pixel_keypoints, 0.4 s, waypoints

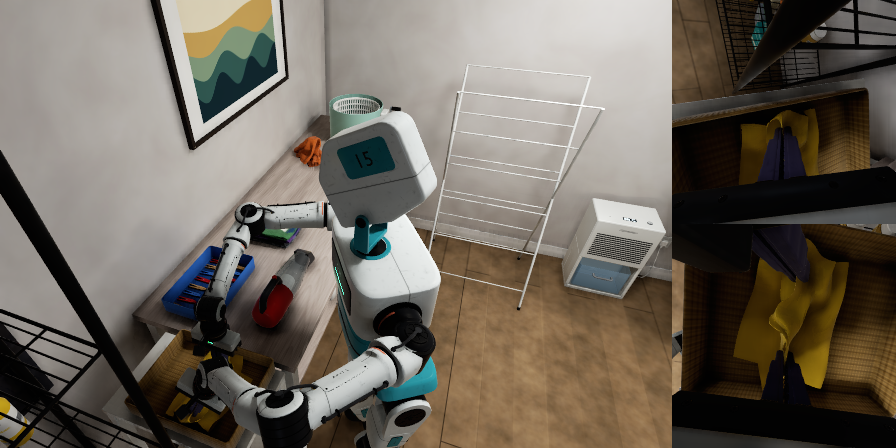R -338 428 1184, -5 81 59, -94 -24 24, 3. L -385 504 1085, -40 64 65, -86 -52 -3, 3. Base. Camera 1111, 0 -78 -62

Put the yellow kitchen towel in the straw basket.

R382679503390718504386715502 L368754501358775502362779502 B500500500
